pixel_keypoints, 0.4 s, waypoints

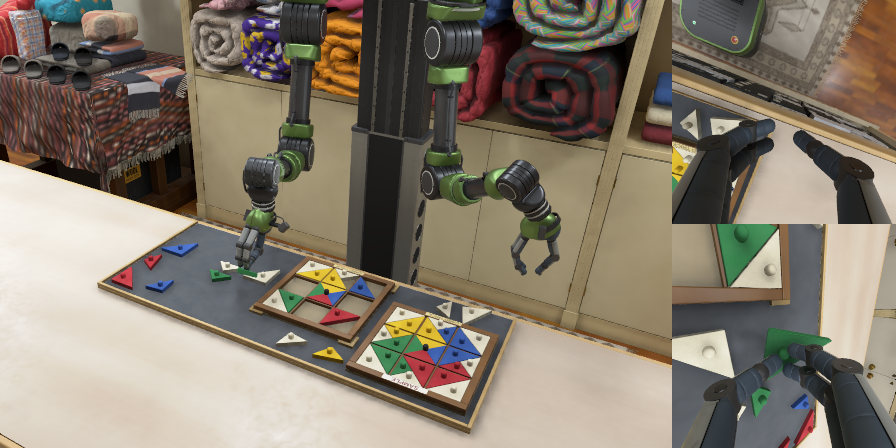R -228 99 1516, -30 95 -10, -31 -20 -93, 2, tips 0 -11 145, 12 12 147, -12 5 145. L 476 107 1452, -3 88 47, 98 12 -16, 20, tips 0 19 146, 12 -18 146, -12 -18 146. Base. Camera 1809, 3 -88 -48

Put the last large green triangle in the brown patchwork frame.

R469504459451565485446563494t500504498i500494498m500501499 L702499500703565499683562500t500500500i500499500m500499500 B499500500
